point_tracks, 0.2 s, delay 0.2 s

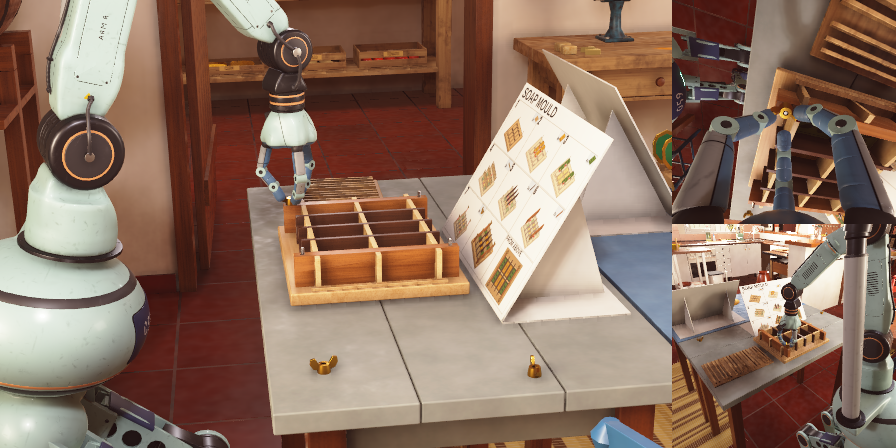R -77 -53 1858, 3 95 32, 99 1 -13, 24, tips 0 -19 146, 21 9 148, -16 10 146. Base. Camera 622, -3 -95 -31
0: (287.3, 125.0, 1.820)
1: (277.9, 192.4, 1.861)
2: (303.1, 192.6, 1.855)
3: (0.000, -0.019, 0.146)
4: (0.021, 0.009, 0.148)
5: (-0.016, 0.010, 0.146)
base: (0.000, 0.000, 0.000)

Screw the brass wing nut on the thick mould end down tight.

0: (288.3, 125.0, 1.821)
1: (276.8, 193.2, 1.858)
2: (306.0, 191.8, 1.860)
3: (0.000, -0.029, 0.146)
4: (0.009, 0.014, 0.142)
5: (-0.021, 0.013, 0.146)
